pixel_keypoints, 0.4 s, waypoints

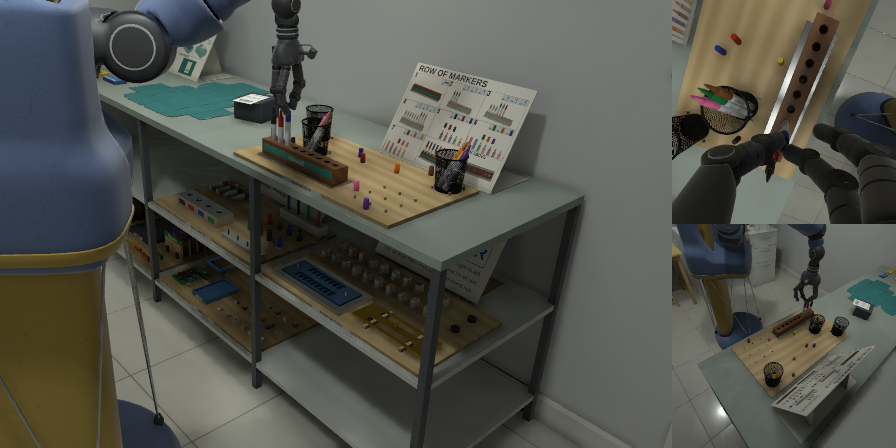R -127 -338 1801, 1 90 43, -50 38 -78, 15, tips 0 -10 177, 15 45 178, -15 9 177. Base. Camera 1462, 4 -90 -43

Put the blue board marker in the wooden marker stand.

R452267506456329503452332509t500503499i500500500m500495498 B500500500
